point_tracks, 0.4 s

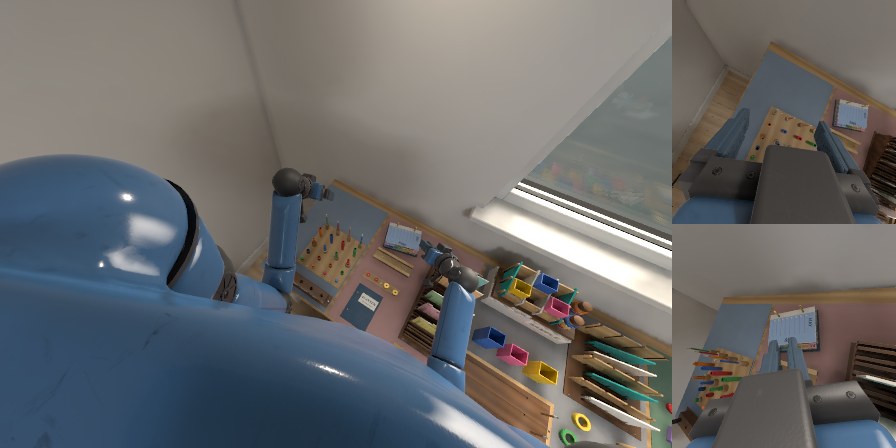R 333 77 832, -10 -35 93, 94 29 21, 14. L -65 -106 779, 24 -1 97, 95 22 -24, 94. Base. Camera 1695, 0 -52 -86
0: (442.1, 260.3, 0.720)
1: (420.7, 242.6, 0.828)
2: (428.5, 245.0, 0.835)
10: (303.2, 187.7, 0.663)
11: (331.8, 195.7, 0.766)
12: (301.4, 189.5, 0.792)
base: (0.000, 0.000, 0.000)

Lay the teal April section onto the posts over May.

0: (473.8, 251.6, 0.662)
1: (444.0, 249.9, 0.779)
2: (452.4, 246.7, 0.783)
10: (303.3, 187.6, 0.663)
11: (331.8, 195.6, 0.766)
12: (301.4, 189.5, 0.793)
